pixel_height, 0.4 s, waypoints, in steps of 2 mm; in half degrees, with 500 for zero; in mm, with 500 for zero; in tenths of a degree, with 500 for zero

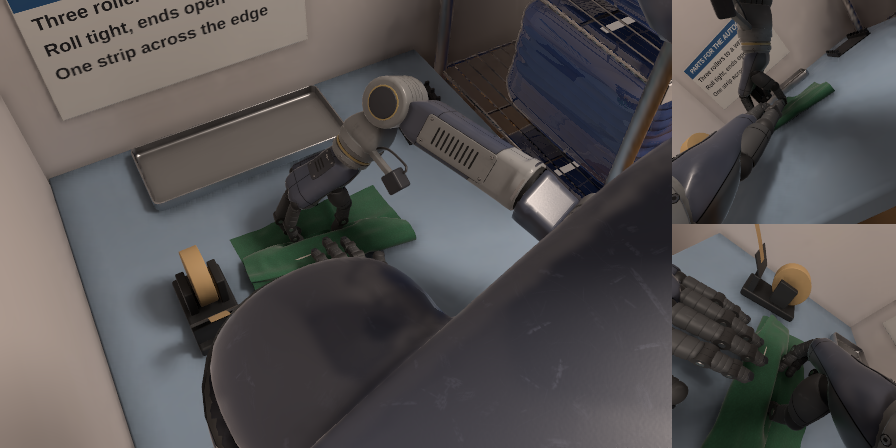R -55 777 611, -3 100 -2, -97 -3 -24, 43, tips 15 18 124, 24 76 125, 6 76 125, -10 40 66, -21 39 59. L 11 808 488, -19 90 40, 40 44 -80, 29, tips 55 -104 74, 27 -143 96, 4 -154 102, -18 -144 98, -40 -123 85. Base. Camera 1643, -3 78 62, 100 3 0

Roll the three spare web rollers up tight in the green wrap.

R316225435500500500501t502499500i500499500m500500500r500500500l500501500 L363310417500500500499t500501500i500500501m501501500r500500500l500501501 B499500500
